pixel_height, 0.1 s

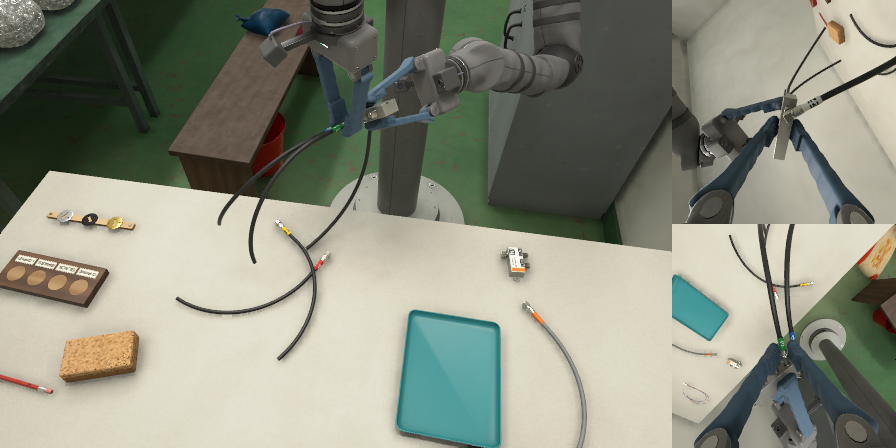R -2 473 570, 4 100 3, -65 0 76, 12. L 39 472 588, -75 -13 -65, 34 77 -55, 16. Camera 753, -3 78 62, 100 4 0

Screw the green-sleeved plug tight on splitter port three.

R345121279500500500495 L372111281500500501484
